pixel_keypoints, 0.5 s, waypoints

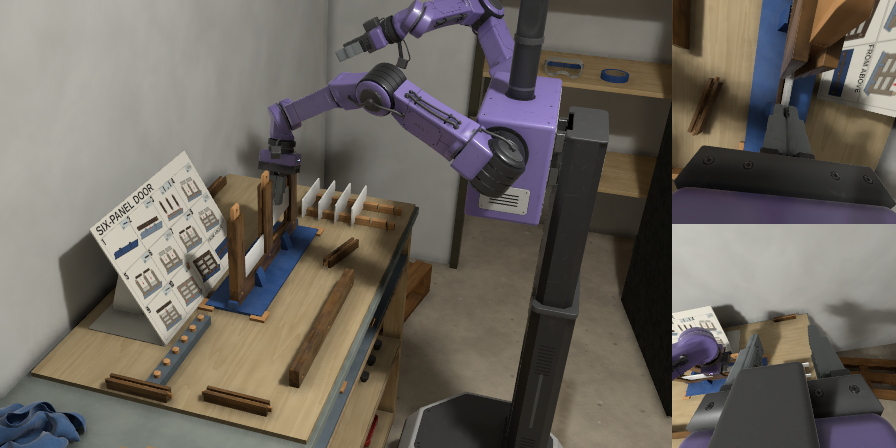R 25 -450 2003, -85 28 45, 29 -46 84, 60. L -151 -62 1937, -12 97 23, -96 -17 23, 5. Base. Camera 1924, 3 -87 -49

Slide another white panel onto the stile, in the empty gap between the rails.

R548214500 L444419512437487512443488513 B500500500
